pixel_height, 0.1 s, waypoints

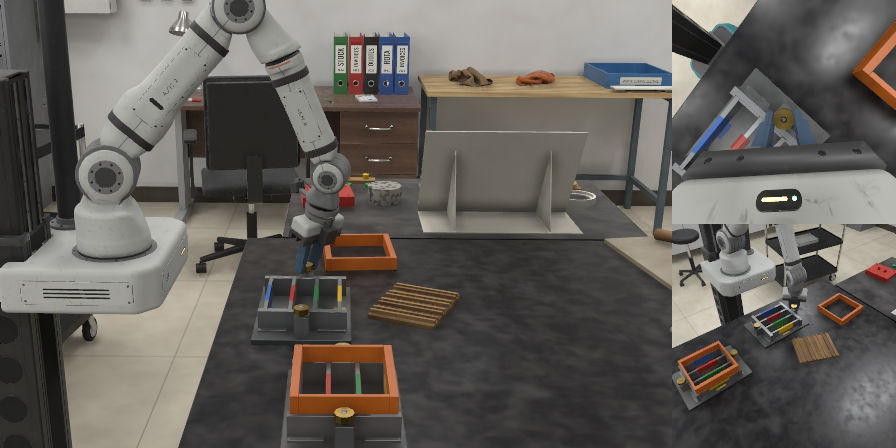R -59 647 1728, -23 96 19, 69 2 72, 27. Base. Camera 719, 0 31 95, 100 -1 0

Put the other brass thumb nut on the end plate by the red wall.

R306264071500500499511 B500500500
